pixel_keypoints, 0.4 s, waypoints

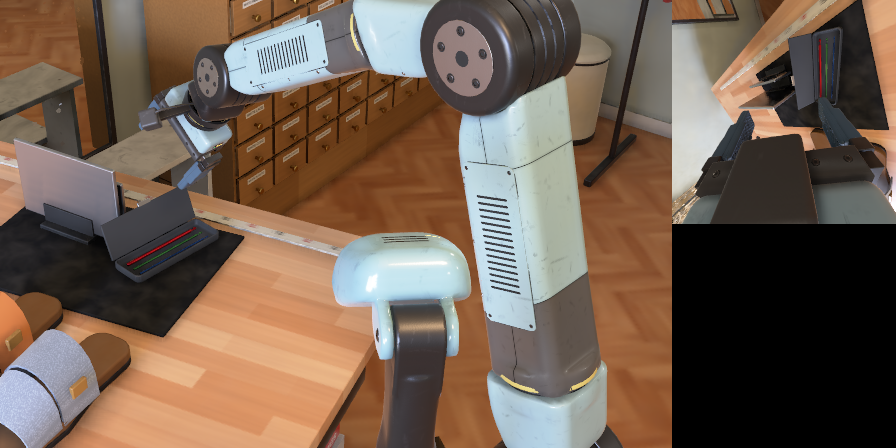R -243 -107 1421, -51 38 77, 55 83 -5, 94. Camera 920, 3 -83 -56

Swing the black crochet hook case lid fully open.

done
